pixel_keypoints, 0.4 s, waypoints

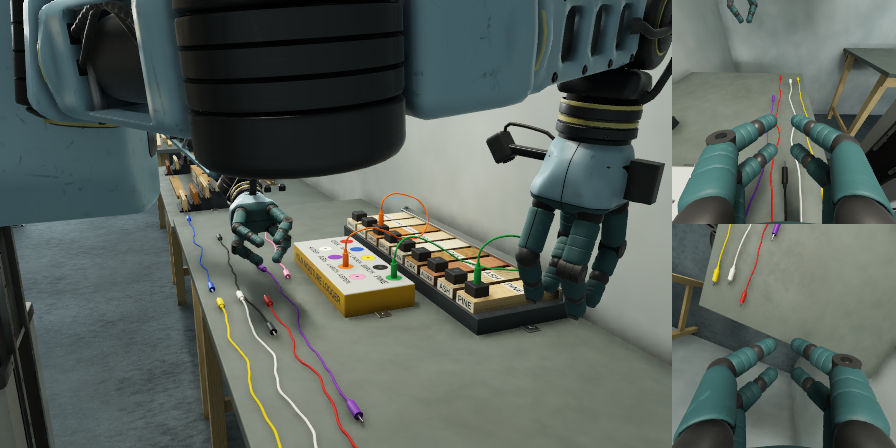R 199 57 494, -5 94 33, 71 -20 68, 14, tips 19 -15 131, 19 15 131, -19 15 131, -19 -15 131. L -110 39 906, 33 56 -76, -94 11 -33, 14, tips 19 15 131, 19 -15 131, -19 -15 131, -19 15 131. Base. Camera 419, -2 -96 -27

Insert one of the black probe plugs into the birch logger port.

R750395500717603503732589497t500500501i500500500m500500500r500500500 L415531517422597519439593517t500500500i500499500m500500500r500500500 B500500500
